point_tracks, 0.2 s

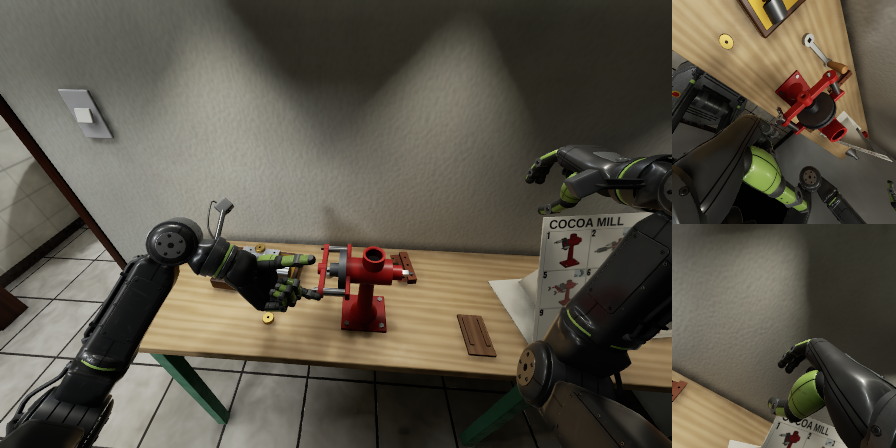R 365 -55 469, 3 38 93, 6 -92 38, 46, tips 15 16 124, 24 77 126, 6 77 125, -10 40 66, -21 39 60. L -42 99 464, 99 6 -10, -3 -70 -72, 68, tips 15 13 123, 11 -96 125, 6 -43 74, -10 -40 66, -22 -39 59. Base. Head 4 40. Camera 606, 0 -77 -64
0: (601.2, 148.7, 0.358)
1: (544.8, 208.5, 0.457)
2: (536.2, 176.0, 0.481)
3: (0.015, 0.016, 0.124)
4: (0.024, 0.077, 0.126)
5: (0.006, 0.077, 0.125)
6: (-0.010, 0.040, 0.066)
7: (-0.021, 0.039, 0.060)
10: (245.6, 273.8, 0.476)
11: (308.5, 264.5, 0.432)
12: (313.3, 291.9, 0.495)
13: (0.015, 0.013, 0.123)
14: (0.011, -0.096, 0.125)
15: (0.006, -0.043, 0.074)
16: (-0.010, -0.040, 0.066)
17: (-0.022, -0.039, 0.059)
base: (0.000, 0.000, 0.000)
head: (0.074, 0.690)

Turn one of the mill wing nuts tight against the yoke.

0: (597.9, 148.6, 0.362)
1: (542.8, 208.1, 0.460)
2: (534.3, 175.8, 0.485)
7: (-0.021, 0.039, 0.059)
10: (246.0, 273.5, 0.480)
11: (308.0, 263.3, 0.435)
12: (313.4, 291.5, 0.499)
14: (0.014, -0.104, 0.124)
15: (0.006, -0.044, 0.073)
17: (-0.021, -0.039, 0.060)
